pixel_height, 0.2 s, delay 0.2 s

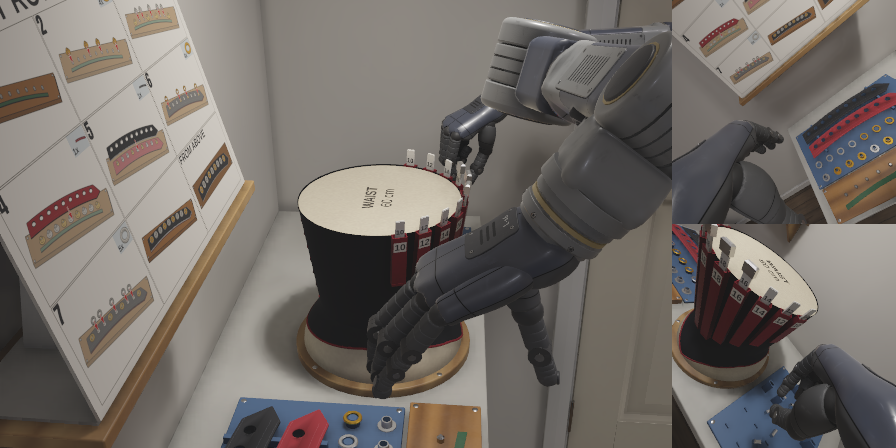R 186 535 1172, -11 99 -5, -94 -12 -30, 2, tips 15 35 124, 16 60 125, 7 44 74, -10 41 66, -21 39 59. L 80 365 461, 0 100 0, 99 0 -14, 96, tips 15 12 123, 21 -106 124, 4 -106 125, -13 -107 122, -28 -104 102. Base. Camera 728, -2 46 89, 100 5 0

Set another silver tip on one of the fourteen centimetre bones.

R442208105504486491503t500497500i500502500m499500500r500499501l500500500 L465366363500500500500 B500500500
